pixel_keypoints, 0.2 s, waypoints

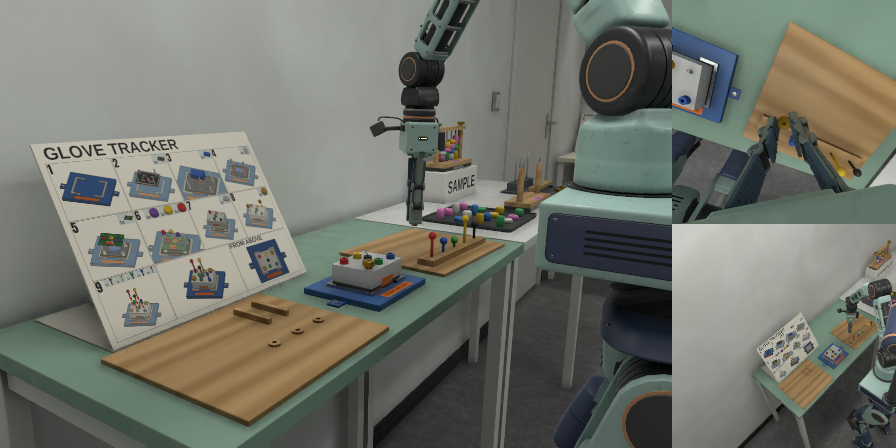R 159 -24 1145, -2 98 21, -5 -21 98, 19. Base. Camera 1147, 1 -98 -22

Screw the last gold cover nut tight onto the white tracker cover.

R573394482574485487566482476 B500500500
